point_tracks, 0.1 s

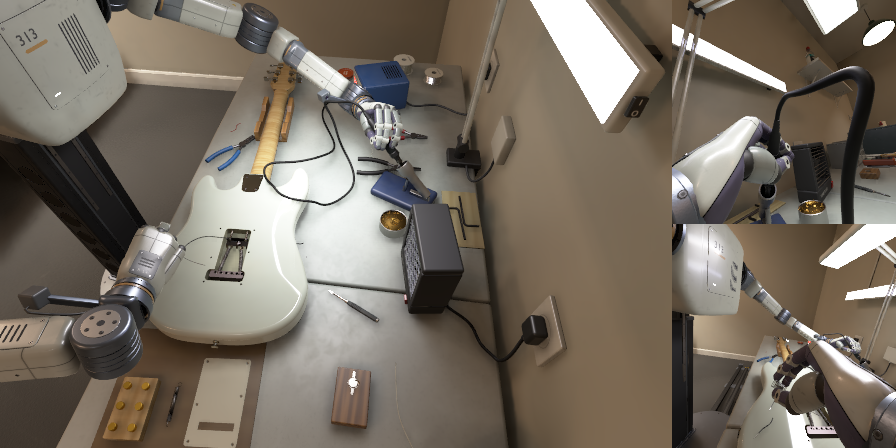R -322 37 668, -31 -5 95, 37 -93 8, 8, tips 16 33 124, 24 57 126, 6 57 126, -10 43 55, -22 42 51. L 96 -177 854, 7 95 -30, -43 30 85, 0, tips 16 -48 121, 22 -52 125, 8 -50 124, -13 -59 121, -29 -49 109. Base. Camera 716, 0 -61 -79
0: (139.4, 252.1, 0.554)
1: (148.1, 251.5, 0.667)
2: (154.7, 236.4, 0.669)
3: (0.016, 0.033, 0.124)
4: (0.024, 0.057, 0.126)
5: (0.006, 0.057, 0.126)
6: (-0.010, 0.043, 0.055)
7: (-0.022, 0.042, 0.051)
10: (372.2, 98.7, 0.891)
11: (375.2, 146.3, 0.863)
12: (380.0, 142.1, 0.846)
13: (0.016, -0.048, 0.121)
14: (0.022, -0.052, 0.125)
15: (0.008, -0.050, 0.124)
16: (-0.013, -0.059, 0.121)
17: (-0.029, -0.049, 0.109)
base: (0.000, 0.000, 0.000)

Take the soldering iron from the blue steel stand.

0: (139.3, 252.0, 0.554)
1: (149.0, 249.2, 0.668)
2: (153.6, 238.6, 0.669)
3: (0.016, 0.044, 0.121)
4: (0.023, 0.051, 0.124)
5: (0.006, 0.052, 0.124)
6: (-0.010, 0.043, 0.056)
7: (-0.021, 0.042, 0.051)
10: (360.9, 83.8, 0.878)
11: (363.3, 131.7, 0.850)
12: (367.9, 127.1, 0.834)
13: (0.022, -0.082, 0.099)
14: (0.019, -0.027, 0.110)
15: (0.005, -0.040, 0.118)
16: (-0.012, -0.051, 0.118)
17: (-0.023, -0.049, 0.108)
